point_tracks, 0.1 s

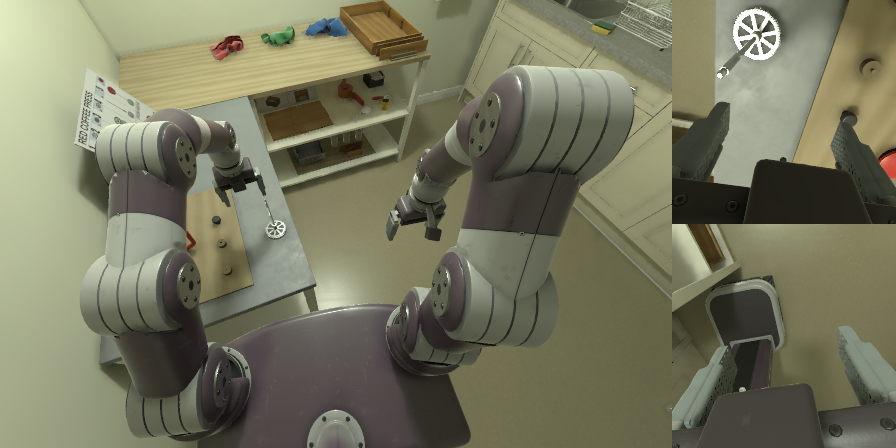R 187 15 690, 0 53 85, 98 -18 12, 94. L -265 -83 794, -2 48 88, -92 34 -21, 94. Base. Camera 800, 0 -53 -85
0: (421.6, 200.7, 0.588)
1: (387.3, 233.2, 0.683)
2: (429.8, 224.8, 0.696)
10: (231.1, 167.2, 0.689)
11: (224.4, 200.6, 0.782)
12: (263.0, 188.3, 0.806)
base: (0.000, 0.000, 0.000)

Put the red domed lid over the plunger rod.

0: (421.5, 200.7, 0.588)
1: (387.2, 233.3, 0.683)
2: (429.8, 224.8, 0.696)
10: (214.1, 170.9, 0.712)
11: (208.9, 202.4, 0.805)
12: (245.8, 187.6, 0.835)
